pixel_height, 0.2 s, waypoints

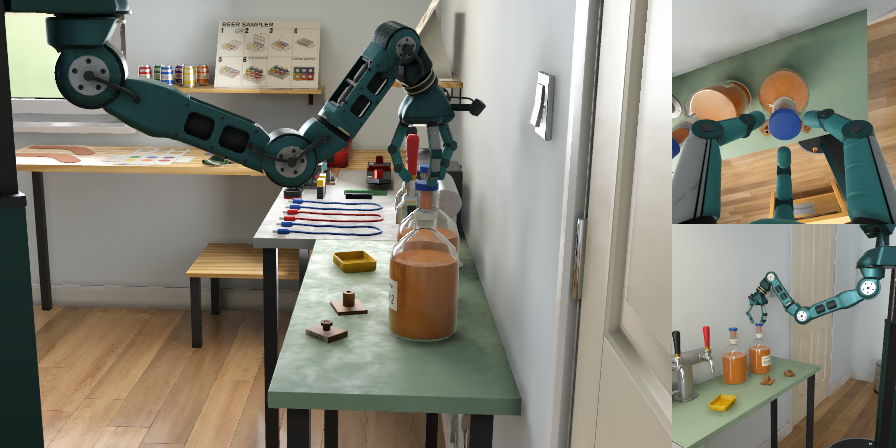R 162 280 1548, 3 100 -2, -77 1 -64, 52, tips 0 -34 152, 30 17 152, -29 17 152. Base. Camera 573, 0 23 97, 100 -1 0

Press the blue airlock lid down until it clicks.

R426171298502500504485t500502499i497499499m503498499 B500500500
